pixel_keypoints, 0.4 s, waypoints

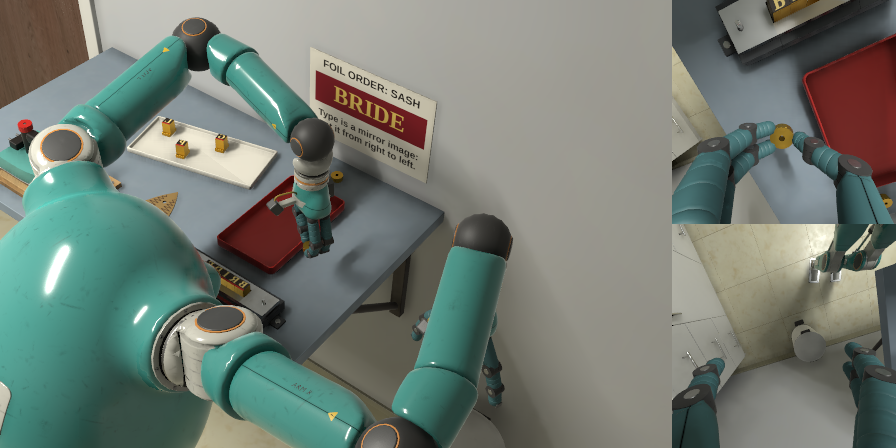R 172 194 1243, -3 73 68, -61 -56 57, 126, tips 0 -75 146, 12 74 147, -12 74 147. L -47 33 1607, -4 73 68, -46 -62 64, 17, tips 0 17 145, 12 -18 146, -12 -16 146. Base. Camera 1207, 3 -73 -68

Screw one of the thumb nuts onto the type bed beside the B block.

R631618500 L441492467439560465446571472t500491497i500508497m500509497 B500500500
